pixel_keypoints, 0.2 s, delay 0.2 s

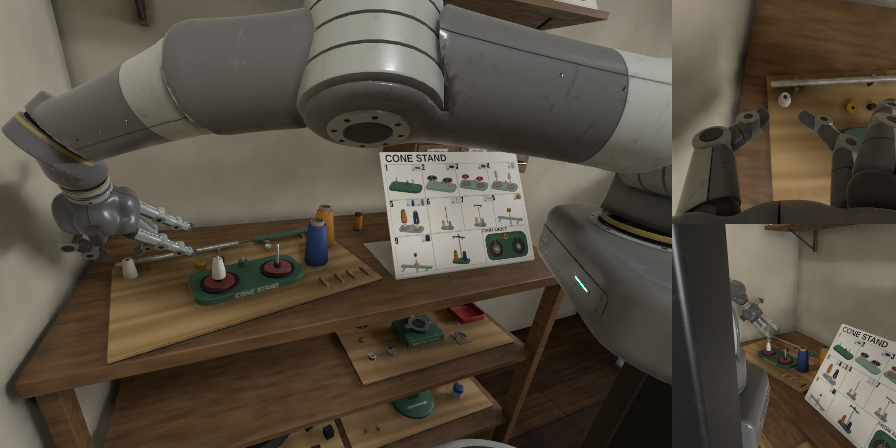R -413 50 608, -28 57 77, 90 -12 41, 39, tips 0 -32 176, 30 121 160, 0 30 178, -30 121 160. Base. Camera 1170, 5 -92 -38

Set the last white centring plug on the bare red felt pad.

R267489517265545516305538518t500499500i500504496m500500500r500504496 B500500500
